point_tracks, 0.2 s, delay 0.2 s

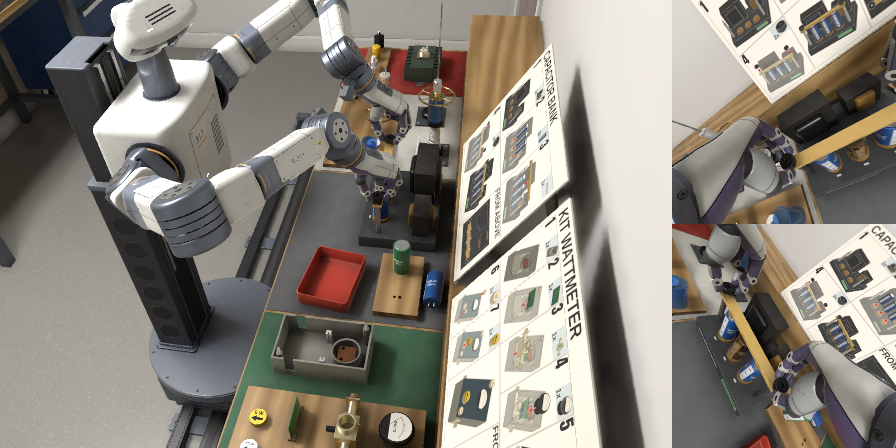R 87 -62 1269, 6 73 68, 94 -28 21, 16, tips 16 30 124, 24 60 125, 6 62 126, -10 41 57, -21 41 52. L 127 -203 1410, 6 72 69, -99 -3 12, 16, tips 14 -29 124, 24 -60 125, 6 -60 125, -10 -41 58, -21 -41 52. Base. Camera 986, -7 -72 -69
0: (375.3, 146.7, 1.187)
1: (368.4, 195.5, 1.265)
2: (384.2, 191.0, 1.273)
3: (0.016, 0.030, 0.124)
4: (0.024, 0.060, 0.125)
5: (0.006, 0.062, 0.126)
6: (-0.010, 0.041, 0.057)
7: (-0.021, 0.041, 0.052)
10: (389.4, 91.0, 1.327)
11: (381.6, 135.8, 1.412)
12: (397.1, 136.0, 1.408)
13: (0.014, -0.029, 0.124)
14: (0.024, -0.060, 0.125)
15: (0.006, -0.060, 0.125)
16: (-0.010, -0.041, 0.058)
17: (-0.021, -0.041, 0.052)
base: (0.000, 0.000, 0.000)

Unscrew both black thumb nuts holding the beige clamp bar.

0: (375.9, 147.2, 1.185)
1: (374.7, 196.5, 1.261)
2: (379.2, 190.5, 1.274)
3: (0.016, 0.049, 0.118)
4: (0.023, 0.053, 0.123)
5: (0.006, 0.053, 0.122)
6: (-0.010, 0.042, 0.056)
7: (-0.021, 0.041, 0.051)
10: (389.4, 91.1, 1.325)
11: (385.7, 137.6, 1.404)
12: (393.0, 134.2, 1.412)
13: (0.019, -0.045, 0.119)
14: (0.022, -0.051, 0.122)
15: (0.006, -0.051, 0.121)
16: (-0.010, -0.042, 0.057)
